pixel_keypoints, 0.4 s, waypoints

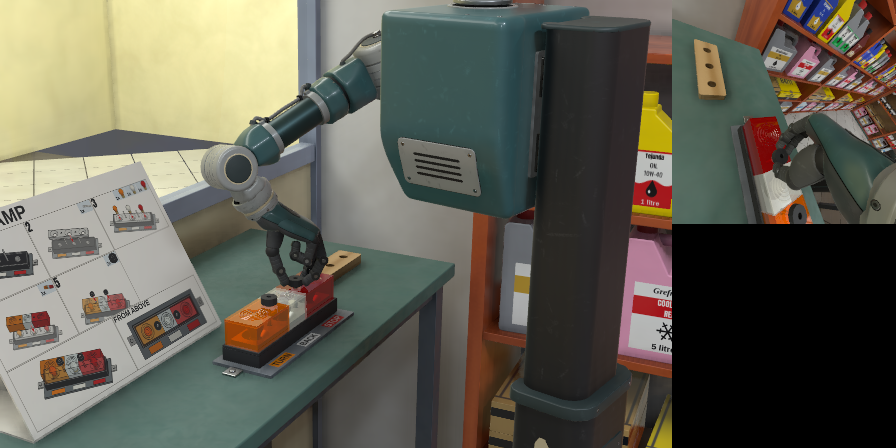R -67 86 1519, 0 95 31, 95 -9 29, 18, tips 14 31 124, 23 64 125, 5 63 125, -10 43 56, -22 42 51. Base. Camera 636, 0 -95 -30

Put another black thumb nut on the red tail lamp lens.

R457474500451579503465578498t502517494i499491497m500492497r500500500l501500500 B500500500
